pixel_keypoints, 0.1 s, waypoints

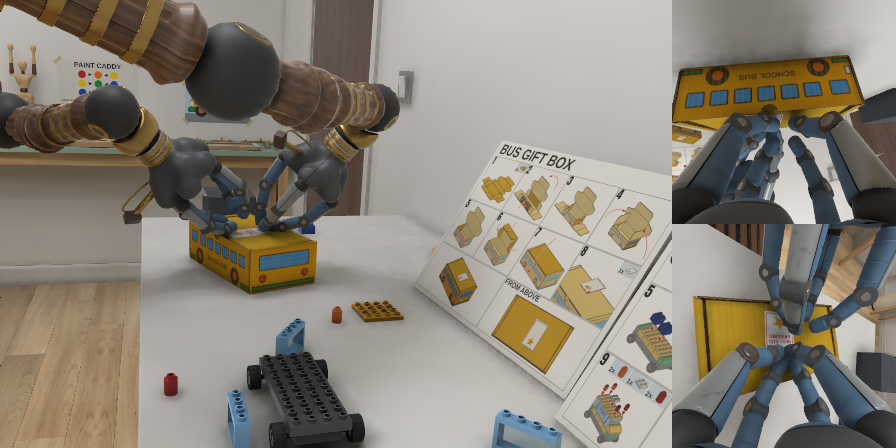R -123 -4 1186, -68 69 26, 15 -22 96, 6, tips 0 -11 179, 11 0 180, 3 14 180, -5 3 177. L -191 -15 1174, 53 55 64, -85 33 42, 25, tips 0 22 179, 21 -1 178, 0 -23 179, -23 0 179. Base. Camera 371, 6 -97 -23

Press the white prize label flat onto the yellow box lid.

R474430500429501504432498499t500506498i491500494m497489494r504499498 L350429500386494499404483501t500499499i502501501m500500500r500500499 B500500500
